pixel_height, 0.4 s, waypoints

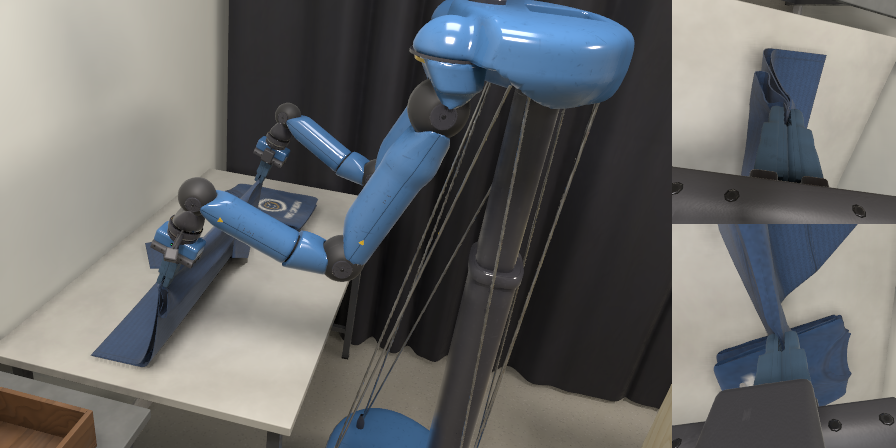R -165 697 1651, -33 94 7, -92 -34 21, 4. L -299 698 1048, -33 94 8, -92 -34 20, 4. Base. Camera 945, 5 45 89, 99 -10 0

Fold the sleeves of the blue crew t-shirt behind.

R267189211500500500499 L177294209500500500501 B500500500
